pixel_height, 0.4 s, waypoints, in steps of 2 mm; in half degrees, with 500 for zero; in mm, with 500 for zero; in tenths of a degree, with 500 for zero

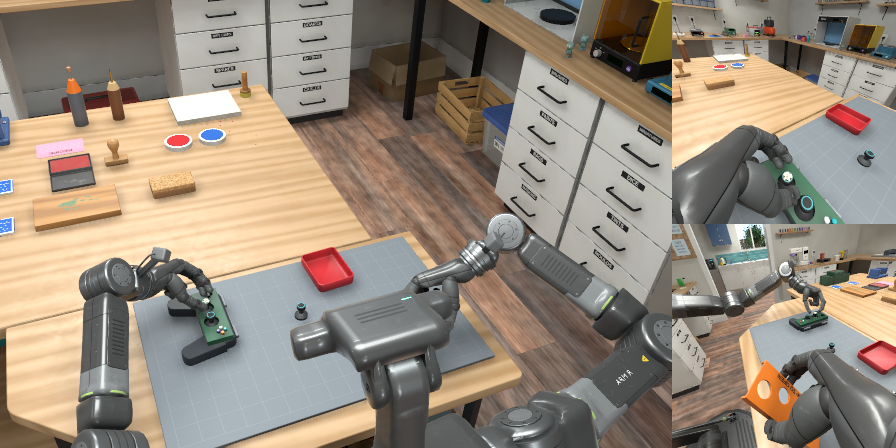R 182 840 789, -19 74 -64, -96 0 29, 53, tips 16 13 124, 24 81 126, 7 81 126, -10 43 55, -22 42 51. L -237 906 920, 64 77 2, 4 0 -100, 29, tips 15 -25 125, 24 -69 125, 6 -70 125, -10 -40 66, -22 -39 60. Base. Camera 1841, 2 61 79, 100 -3 0

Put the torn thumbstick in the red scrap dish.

R423327500500499500485t501514499i499493500m500492498r500500500l500500500 L202300463500500500501t500500500i500500500m499500500r500500500l501500500 B500500500
